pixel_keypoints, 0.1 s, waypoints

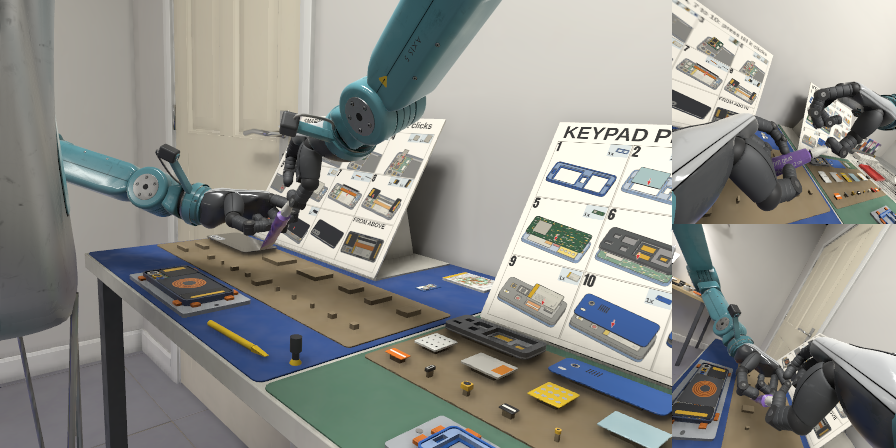R -64 -39 718, -40 77 50, -19 -60 77, 12, tips 17 28 106, 18 65 108, 6 44 74. L -80 9 745, 58 44 -69, -80 15 -58, 7, tips 19 -31 107, 24 -62 109, 7 -45 63. Base. Camera 252, 4 -98 -19

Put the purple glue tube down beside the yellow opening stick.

R488341498452462499453448497t500502500i500499500m500500501 L404456500436510503449507498t503484491i498517491m500500500 B500500500
